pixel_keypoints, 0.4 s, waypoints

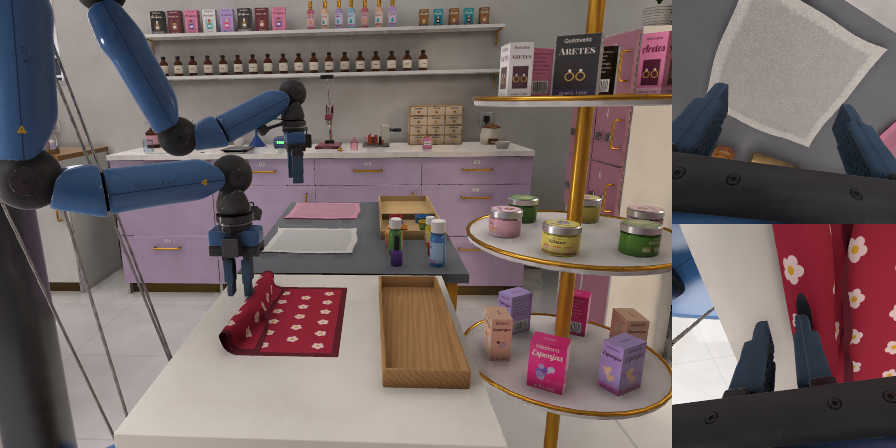R -188 126 960, 2 97 25, 100 0 -8, 22. L -112 -134 1370, 2 97 25, -20 -24 95, 94. Base. Camera 407, -2 -97 -25

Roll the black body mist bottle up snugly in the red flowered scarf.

R426506496417595496440595496 L457362500 B500500500
